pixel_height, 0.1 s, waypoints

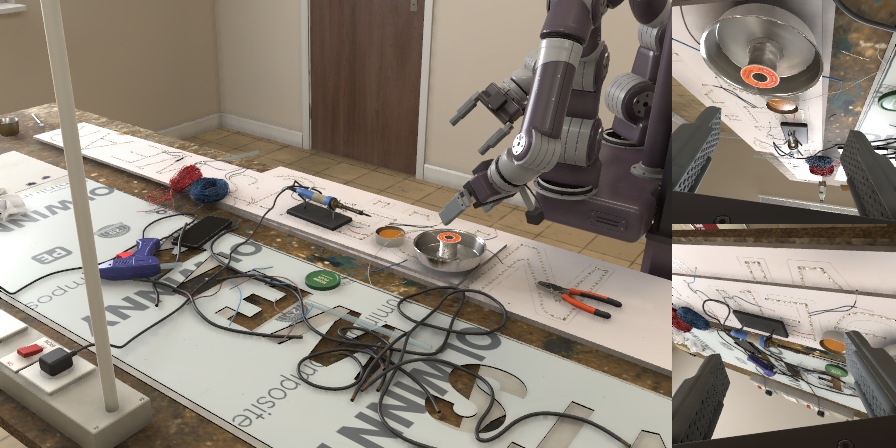R 313 539 1661, -70 70 -12, 61 50 -62, 90. L 251 570 1296, -37 74 56, -83 1 -56, 94. Camera 743, 0 42 91, 100 0 0

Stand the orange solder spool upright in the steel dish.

done
